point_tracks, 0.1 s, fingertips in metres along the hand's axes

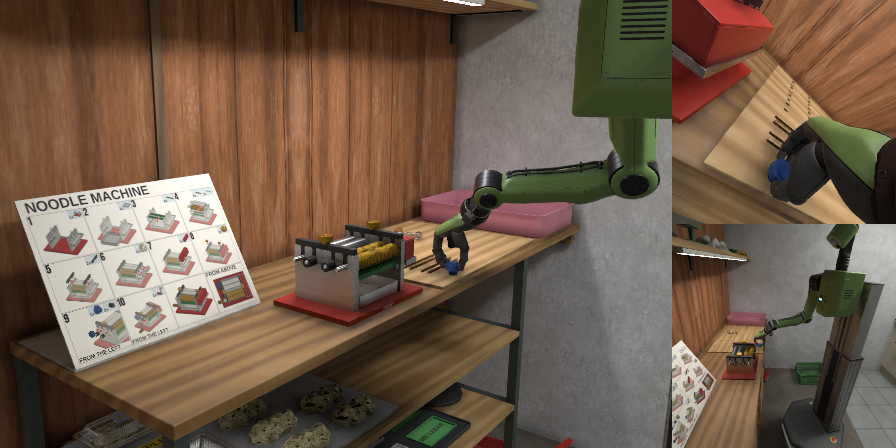R 278 94 1562, 14 92 35, -70 -16 70, 29, tips 15 25 124, 24 68 125, 7 69 125, -10 40 62. Base. Camera 469, 0 -98 -22
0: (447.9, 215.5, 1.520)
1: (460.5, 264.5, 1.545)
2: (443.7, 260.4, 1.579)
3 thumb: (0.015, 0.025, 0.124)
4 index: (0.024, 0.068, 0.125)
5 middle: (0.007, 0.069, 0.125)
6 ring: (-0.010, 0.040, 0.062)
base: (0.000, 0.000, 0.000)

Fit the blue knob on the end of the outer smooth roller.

0: (447.9, 215.4, 1.520)
1: (457.9, 263.8, 1.551)
2: (446.2, 260.9, 1.574)
3 thumb: (0.016, 0.041, 0.120)
4 index: (0.023, 0.060, 0.123)
5 middle: (0.006, 0.061, 0.122)
6 ring: (-0.010, 0.041, 0.059)
